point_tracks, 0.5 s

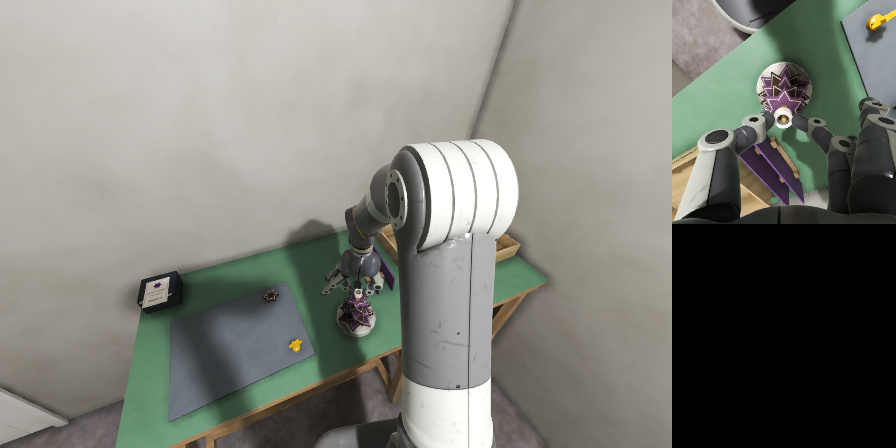R 71 208 831, 0 78 63, -98 -13 16, 22, tips 0 -25 176, 30 104 172, 0 21 178, -30 104 173. Base. Camera 854, 0 -78 -63
0: (359.4, 262.9, 0.756)
1: (364.0, 289.9, 0.828)
2: (350.8, 287.7, 0.834)
3: (0.000, -0.025, 0.176)
4: (0.030, 0.104, 0.172)
5: (0.000, 0.021, 0.178)
6: (-0.030, 0.104, 0.173)
base: (0.000, 0.000, 0.000)

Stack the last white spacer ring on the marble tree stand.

0: (359.0, 267.4, 0.767)
1: (361.1, 293.2, 0.841)
2: (352.7, 291.7, 0.845)
3: (0.000, -0.020, 0.174)
4: (0.030, 0.105, 0.172)
5: (0.000, 0.014, 0.176)
6: (-0.030, 0.109, 0.169)
